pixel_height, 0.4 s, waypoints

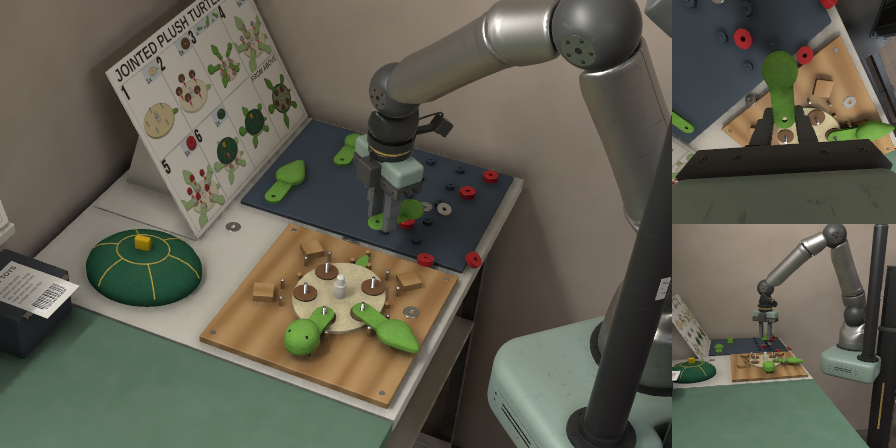R 135 1018 1355, 0 100 1, 55 1 -84, 27. Base. Camera 1104, 4 61 79, 100 -6 0

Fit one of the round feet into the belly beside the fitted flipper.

R380251074499521500473 B500500500
